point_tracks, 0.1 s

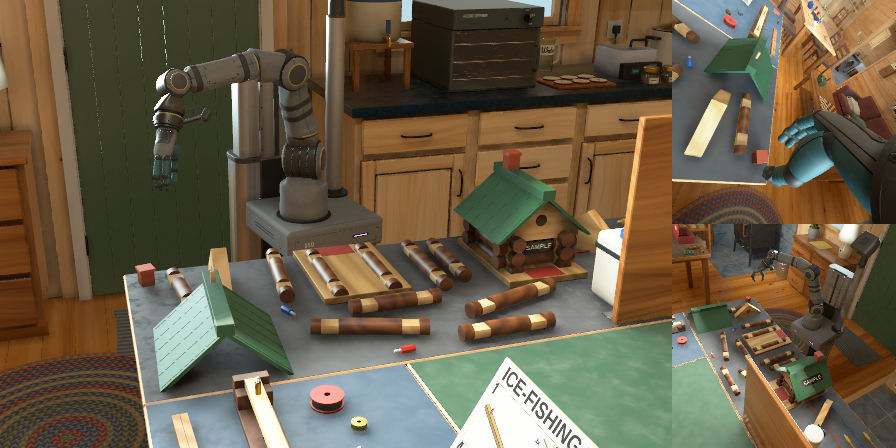R -369 -96 1789, 2 89 45, -21 44 -87, 39, tips 13 15 104, 18 66 105, 3 68 105. Base. Camera 1573, 0 -94 -35
0: (162.7, 128.9, 1.735)
1: (174.2, 174.7, 1.815)
2: (163.8, 185.2, 1.764)
3: (0.013, 0.015, 0.104)
4: (0.018, 0.066, 0.105)
5: (0.003, 0.068, 0.105)
base: (0.000, 0.000, 0.000)

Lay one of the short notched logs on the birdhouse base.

0: (155.9, 149.3, 1.710)
1: (173.7, 193.6, 1.792)
2: (155.5, 206.4, 1.739)
3: (0.012, 0.009, 0.104)
4: (0.018, 0.069, 0.105)
5: (0.003, 0.069, 0.105)
